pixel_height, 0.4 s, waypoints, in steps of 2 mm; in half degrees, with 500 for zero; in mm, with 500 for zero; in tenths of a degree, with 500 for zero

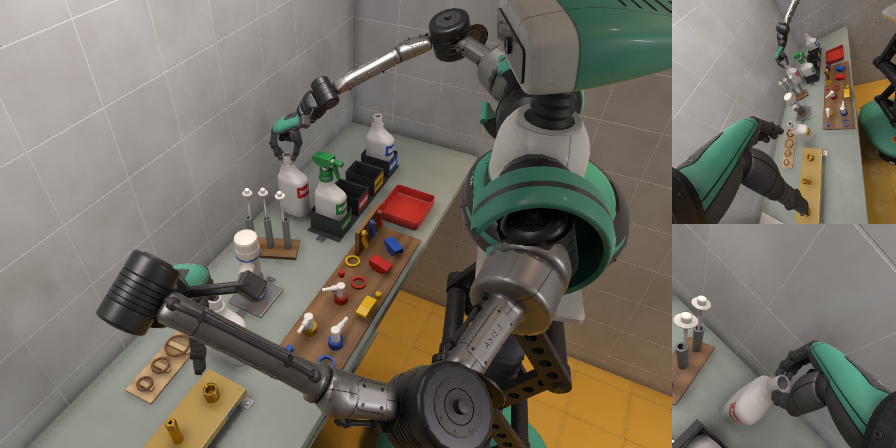R -144 801 1166, -2 100 0, -96 -2 29, 19, tips 15 30 125, 24 64 126, 6 63 125, -10 41 65, -22 40 58. L -187 564 420, 0 100 0, 11 0 -99, 96, tips 15 12 123, 21 -106 124, 4 -106 125, -13 -107 122, -28 -104 102. Base. Camera 1823, -1 67 74, 100 2 0

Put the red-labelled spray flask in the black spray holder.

R297123553501500500485t501514496i499493498m499492497r500500496l501500496 L202326630 B500500500
